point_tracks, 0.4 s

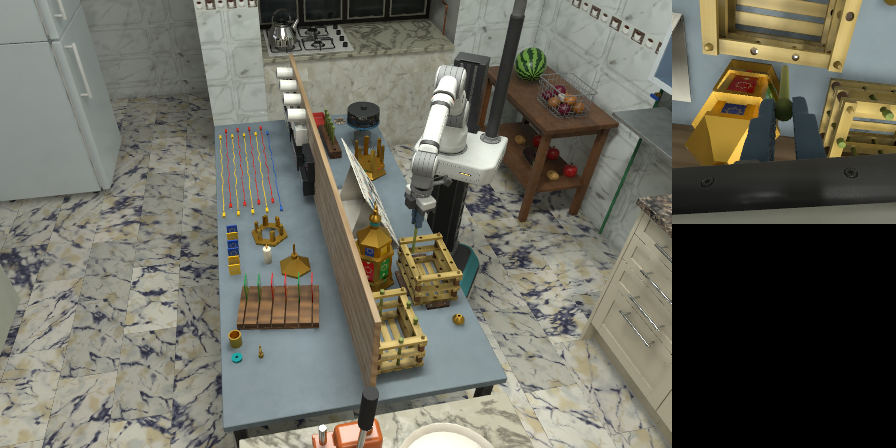R 261 -5 1676, 0 76 65, 40 59 -70, 13. Base. Camera 1369, 0 -77 -64
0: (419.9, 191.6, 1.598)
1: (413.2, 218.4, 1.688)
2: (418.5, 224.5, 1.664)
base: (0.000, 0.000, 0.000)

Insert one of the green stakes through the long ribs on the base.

0: (420.4, 204.8, 1.609)
1: (414.1, 231.3, 1.696)
2: (418.8, 236.4, 1.677)
